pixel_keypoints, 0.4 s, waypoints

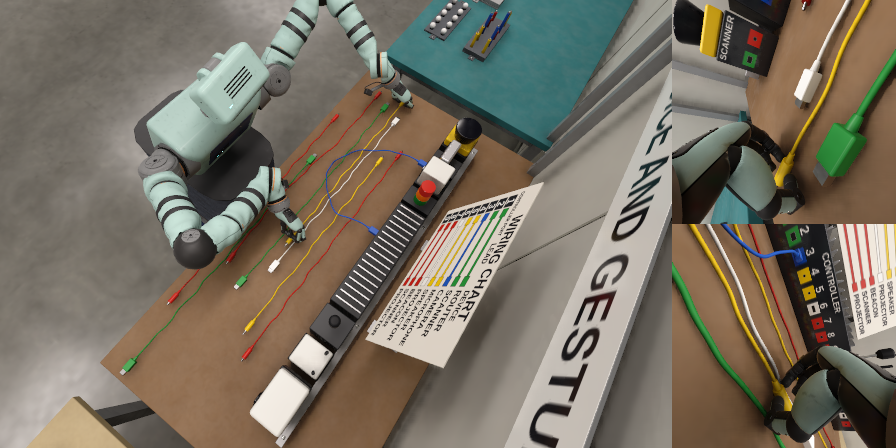R -136 47 1076, -20 70 68, 81 51 -28, 6, tips 15 26 91, 15 53 92, 5 37 63. L 247 -445 1299, 20 5 98, -82 -55 19, 9, tips 14 -24 90, 15 -55 91, 5 -37 63. Base. Camera 1025, 6 -37 -93

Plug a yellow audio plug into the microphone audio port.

R460479499453519498457522501t500503500i501495499m501500500 L565299500563318500568321501t500496500i501507500m500500500 B500500501
